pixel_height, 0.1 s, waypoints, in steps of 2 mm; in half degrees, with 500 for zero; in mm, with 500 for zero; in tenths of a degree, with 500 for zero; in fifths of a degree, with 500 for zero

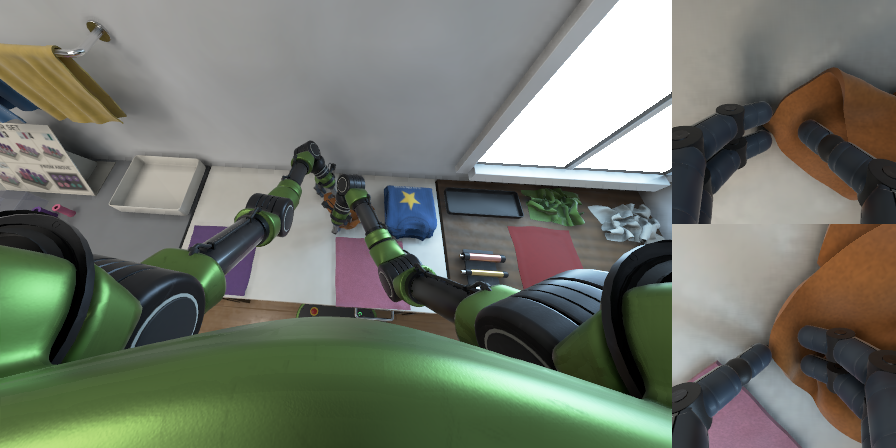R 20 867 378, 3 100 5, 51 -6 86, 19, tips 0 -18 145, 12 18 146, -12 19 146. L -43 867 529, 1 100 0, 85 -1 -52, 18, tips 0 19 145, 12 -17 147, -12 -16 147. Base. Head 3 66. Camera 1665, 0 91 41, 100 0 0

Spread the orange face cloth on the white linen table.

R340225399500500500489t500506500i500495500m500495500 L325194398500500501489t500495500i500506500m500508499 B500500500
